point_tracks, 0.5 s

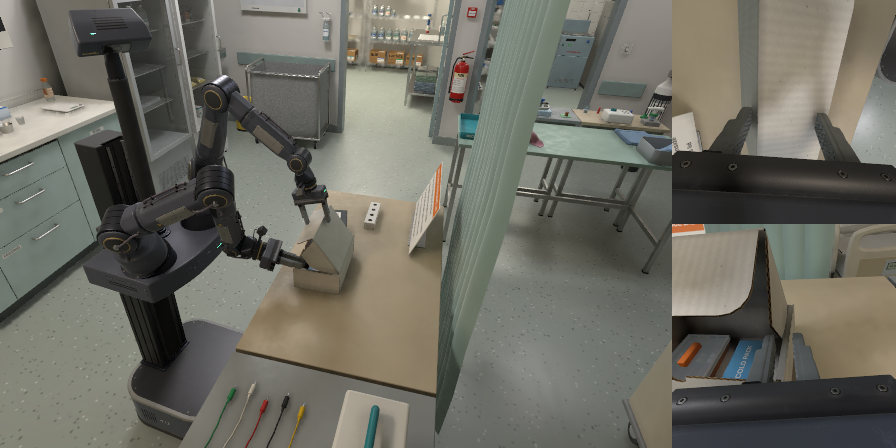R -121 128 1329, 95 30 8, -10 54 -83, 18. L -65 -15 1399, 24 85 47, -94 8 33, 68. Base. Camera 1771, 3 -84 -55
0: (263.4, 251.0, 1.319)
1: (299.4, 258.0, 1.345)
2: (297.4, 265.2, 1.313)
10: (307.2, 187.9, 1.343)
11: (304.8, 219.7, 1.413)
12: (328.3, 217.5, 1.385)
base: (0.000, 0.000, 0.000)

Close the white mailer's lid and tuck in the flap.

0: (266.5, 258.1, 1.304)
1: (301.5, 265.9, 1.345)
2: (300.6, 273.3, 1.313)
10: (307.6, 191.0, 1.347)
11: (305.5, 222.5, 1.418)
12: (328.9, 220.2, 1.389)
